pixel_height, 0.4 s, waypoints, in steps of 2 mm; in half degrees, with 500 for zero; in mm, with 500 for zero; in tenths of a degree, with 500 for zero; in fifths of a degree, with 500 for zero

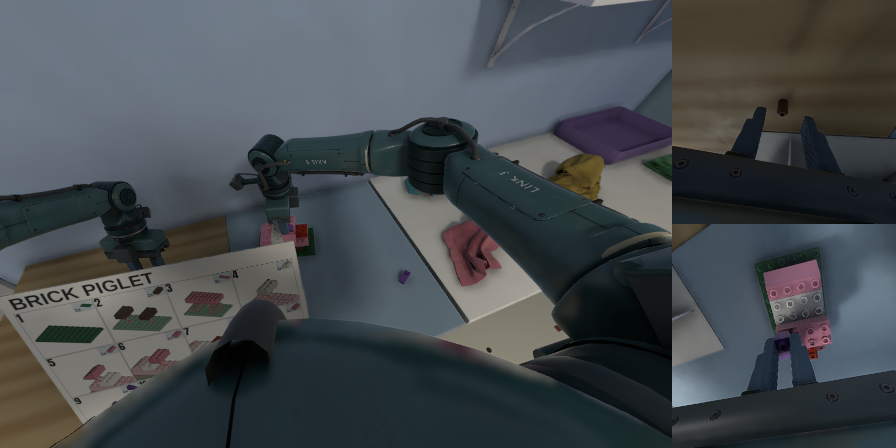R -129 494 410, -2 100 1, -12 -1 99, 14. L -436 548 295, 3 94 -34, 100 -2 3, 40. Base. Head -15 50. Camera 1365, 0 77 64, 100 0 0

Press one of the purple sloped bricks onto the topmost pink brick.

R284226434499501503486 L152276408 B500500500 E501499
